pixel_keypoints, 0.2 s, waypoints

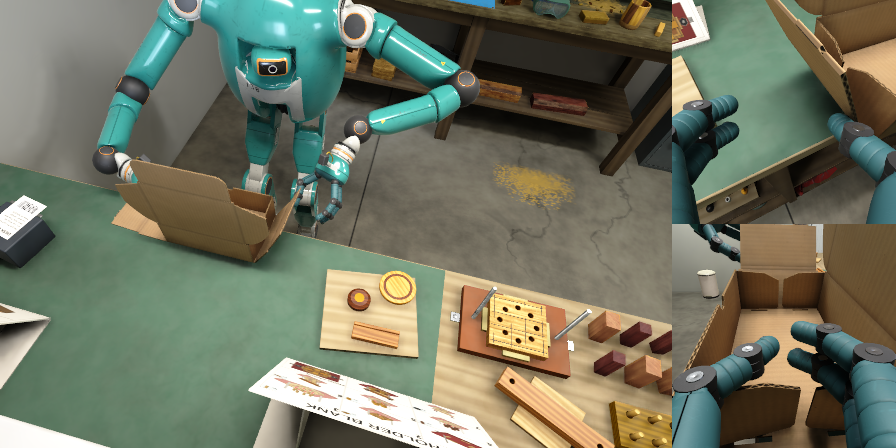R -381 -68 1120, 91 41 -6, -35 68 -65, 7, tips 0 -12 145, 12 13 146, -12 10 145. L -67 -38 1091, -52 85 -3, -77 -46 45, 69, tips 0 43 146, 12 -43 146, -12 -44 146. Base. Camera 962, 7 -60 -80

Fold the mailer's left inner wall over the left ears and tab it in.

R313437513357458514350471510t500499501i500500500m500503501 L483408482445456491472483488t500501500i500499500 B500500500
